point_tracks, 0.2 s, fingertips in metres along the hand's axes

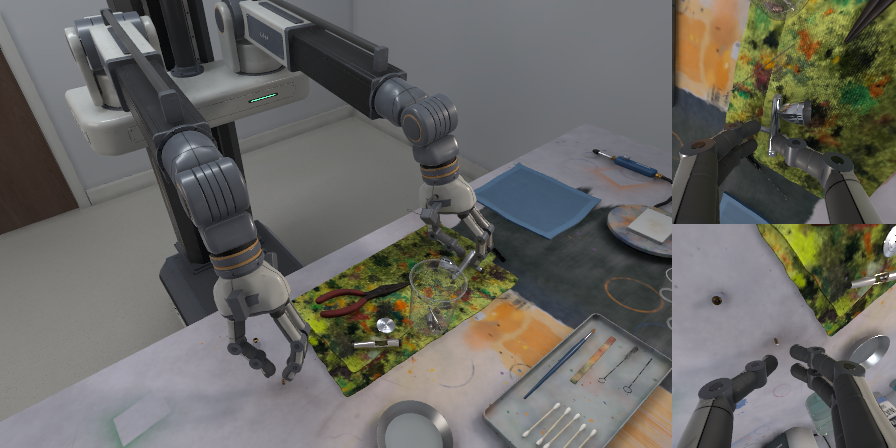R -76 185 565, 26 91 34, 96 -18 -23, 13, tips 0 -16 145, 12 14 147, -12 14 147. L 215 50 757, 30 85 43, -76 -5 64, 14, tips 0 -4 138, 12 -33 147, -12 -37 147. Camera 543, -3 -78 -62
0: (247.8, 285.5, 0.524)
1: (266.0, 364.9, 0.569)
2: (289.0, 362.3, 0.561)
3 thumb: (0.000, -0.016, 0.145)
4 index: (0.012, 0.014, 0.147)
5 middle: (-0.012, 0.014, 0.147)
10: (444.0, 191.4, 0.705)
11: (448.4, 250.6, 0.767)
12: (466.4, 252.4, 0.746)
13 thumb: (0.000, -0.004, 0.138)
14 index: (0.012, -0.033, 0.147)
15 middle: (-0.012, -0.037, 0.147)

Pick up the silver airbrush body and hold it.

0: (247.8, 285.5, 0.524)
1: (265.9, 364.9, 0.569)
2: (289.1, 362.2, 0.561)
3 thumb: (0.000, -0.015, 0.146)
10: (443.9, 191.4, 0.705)
11: (447.7, 250.6, 0.768)
12: (466.8, 252.5, 0.745)
13 thumb: (0.000, -0.005, 0.138)
14 index: (0.012, -0.037, 0.147)
